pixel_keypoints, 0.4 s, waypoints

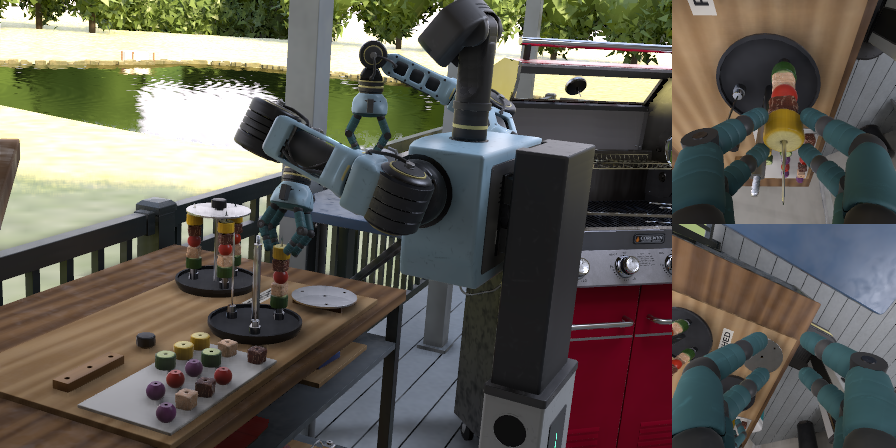R 74 -177 2008, -6 97 23, 100 6 0, 27, tips 19 -22 131, 19 22 131, -19 22 131, -19 -22 131. L -109 47 1723, -20 98 -8, 90 15 -40, 26, tips 19 21 131, 19 -21 131, -19 -21 131, -19 22 131. Base. Camera 639, 6 -97 -24

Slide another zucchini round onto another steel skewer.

R533312500519386500541388500t500500500i500500500m500500500r500500500 L453402482455492482431486480t500502501i500498500m500498500r500502500 B500500500
